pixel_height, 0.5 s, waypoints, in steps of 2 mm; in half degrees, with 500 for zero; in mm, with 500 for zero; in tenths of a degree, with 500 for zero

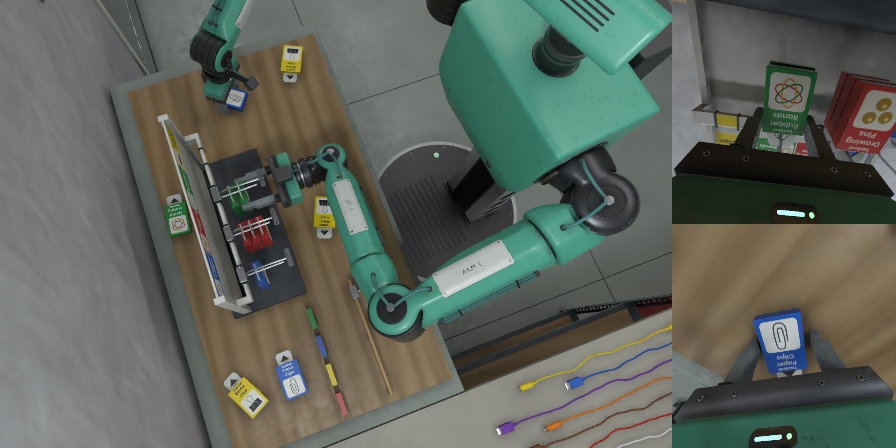R -267 1150 618, -1 100 0, -29 0 -96, 68. L -195 1026 317, -94 0 -34, 34 -3 -94, 51. Base. Camera 2051, 1 97 24, 100 -1 0

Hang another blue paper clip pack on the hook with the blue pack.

R229096451500500500480 L242193512500500500517 B500500500
